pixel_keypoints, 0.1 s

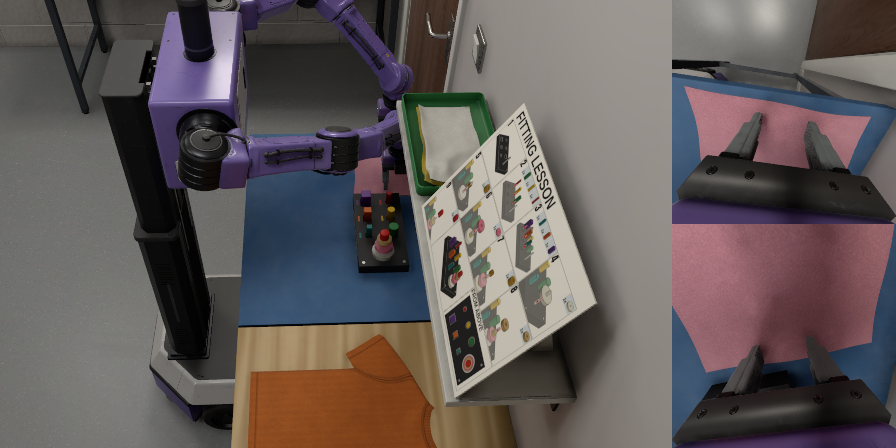R 173 -113 1892, 3 66 75, 100 -3 -1, 60. L 170 -264 2023, 3 66 75, 100 -3 -1, 60. Base. Camera 1367, 2 -66 -75

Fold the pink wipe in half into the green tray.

R566393502547441502576440503 L560321503570369503544369502 B500500500
